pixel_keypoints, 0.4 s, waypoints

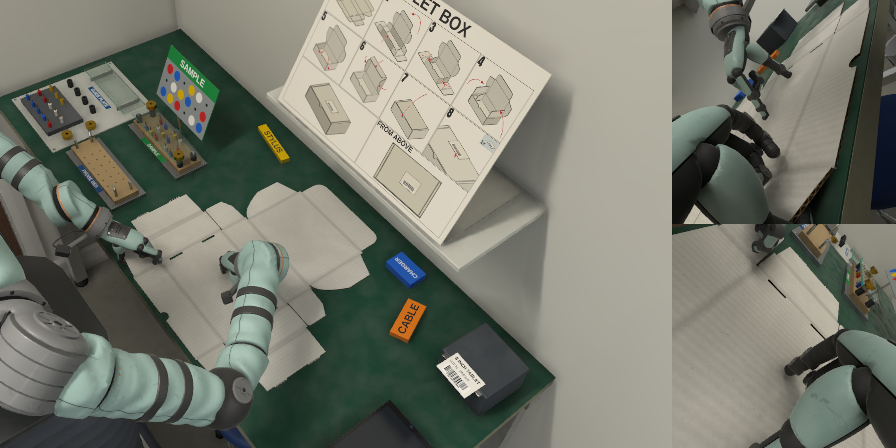R -206 122 1460, -7 64 77, -56 -66 50, 56, tips 12 -8 104, 12 83 106, 5 37 55. L -392 84 1484, 23 67 71, -96 4 27, 28, tips 13 -11 90, 13 -67 91, 5 -36 62. Base. Camera 1216, 6 -65 -76

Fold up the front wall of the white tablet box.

R395541506405611508391580503t501507502i500496501 L301518472317576474335572478t500491499i500508498m500500498 B500500500
